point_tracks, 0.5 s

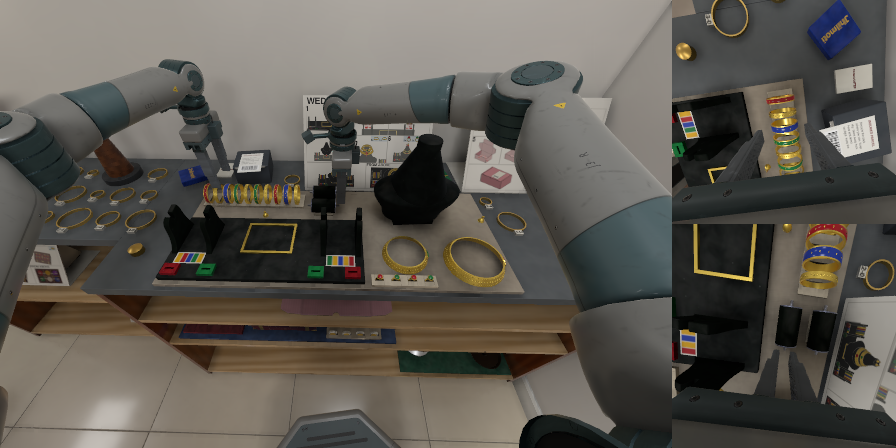R 15 -82 742, 0 69 72, 3 -72 69, 18. L -345 -146 744, 0 69 72, 3 -72 69, 75. Base. Head -6 46. Camera 550, 0 -69 -72
0: (340.9, 160.5, 0.655)
1: (340.1, 199.8, 0.729)
2: (340.2, 191.7, 0.755)
10: (204.4, 136.2, 0.657)
11: (224.9, 165.2, 0.777)
12: (213.8, 183.8, 0.711)
base: (0.000, 0.000, 0.000)
head: (-0.108, 0.799)

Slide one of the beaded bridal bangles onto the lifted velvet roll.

0: (339.4, 170.9, 0.679)
1: (338.8, 208.0, 0.752)
2: (339.0, 199.8, 0.778)
10: (229.8, 146.6, 0.678)
11: (246.1, 173.3, 0.797)
12: (237.1, 192.1, 0.731)
